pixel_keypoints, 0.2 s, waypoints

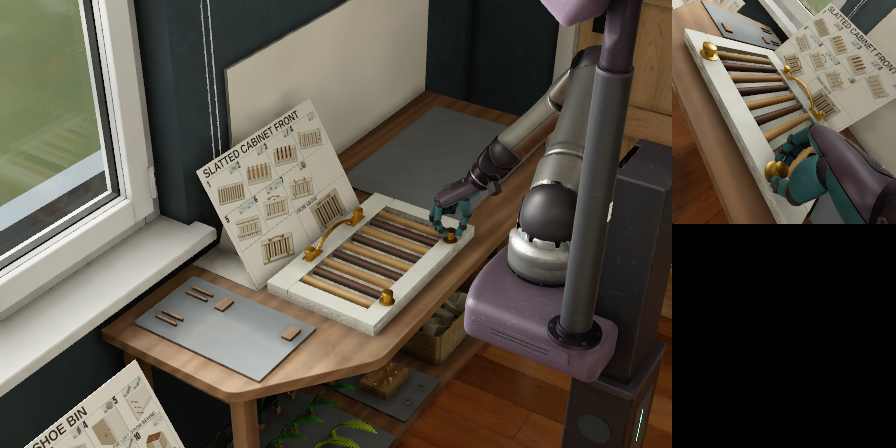R 266 15 2375, 1 84 55, -100 -4 8, 18, tips 15 28 124, 24 60 125, 6 62 125, -10 40 63, -21 40 57. Base. Camera 1382, -1 -83 -55

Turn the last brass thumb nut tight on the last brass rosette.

R616442500617511498609506502t501511497i499495499m500495498r500500497l500500498 B500500500
